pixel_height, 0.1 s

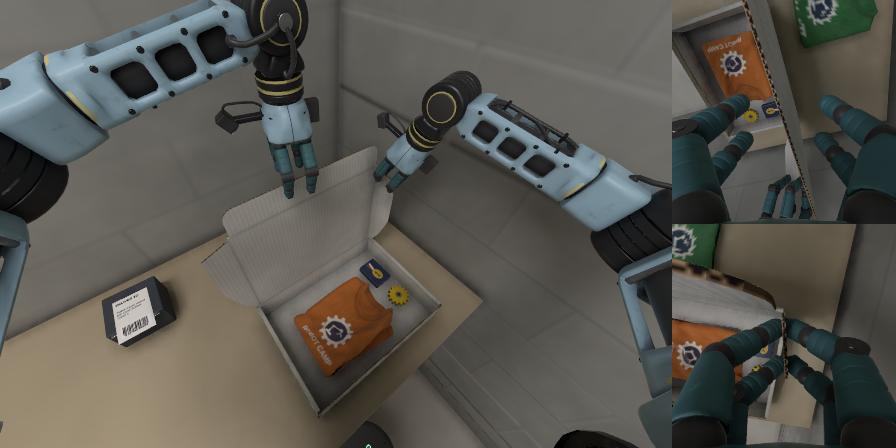R 114 380 458, -27 93 25, 66 -1 75, 0, tips 19 -6 130, 19 6 130, -19 8 131, -19 -5 131. L -72 285 360, 0 100 1, -35 -1 94, 55, tips 18 36 131, 19 -35 131, -19 -36 131, -19 36 131. Base. Head -3 49. Camera 677, 0 75 66, 100 0 0

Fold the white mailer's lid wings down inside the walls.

R386180297500500500500t500523486i500469478m500462470r500531479 L288170406500525500501t500500500i500500500m500500500r500500500 B500500500
